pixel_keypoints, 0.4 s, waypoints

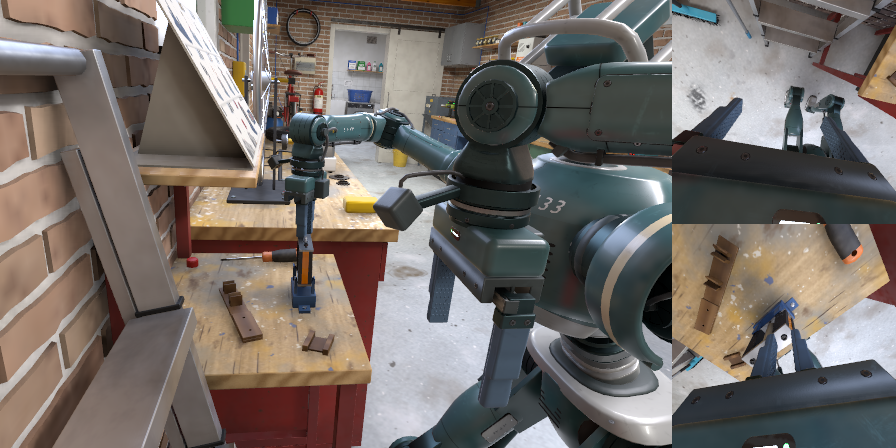R -66 13 898, -6 95 32, 34 -28 90, 21. L 114 109 383, -6 95 32, -13 -32 94, 110. Base. Camera 444, 6 -95 -32

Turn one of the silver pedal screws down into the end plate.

R470425500468512504468504497 L648490501 B500500500
